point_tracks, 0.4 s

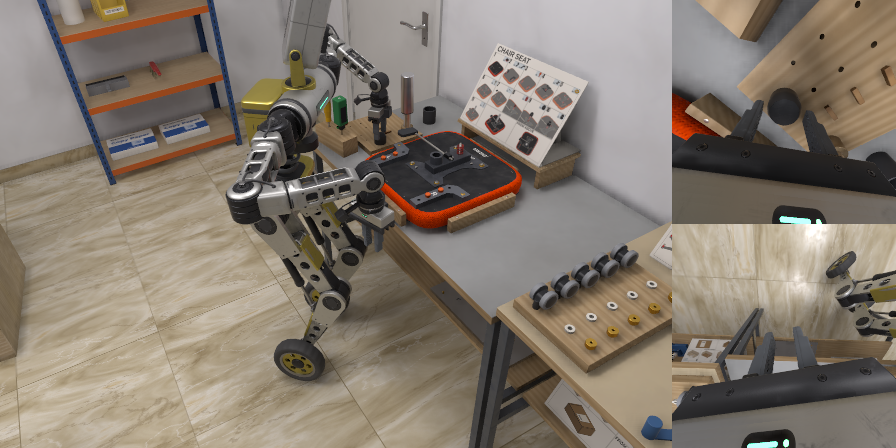R 96 50 1405, 8 77 63, -69 -41 60, 26. L 172 -356 2132, 7 78 62, 45 -58 68, 56. Base. Camera 1127, -7 -78 -62
0: (370.2, 205.5, 1.329)
1: (378.9, 246.5, 1.391)
2: (365.8, 238.7, 1.419)
10: (378.4, 103.6, 2.057)
11: (382.9, 127.3, 2.158)
12: (375.2, 136.4, 2.106)
base: (0.000, 0.000, 0.000)

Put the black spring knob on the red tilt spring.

10: (378.4, 107.7, 2.069)
11: (382.9, 131.2, 2.169)
12: (375.3, 140.3, 2.117)
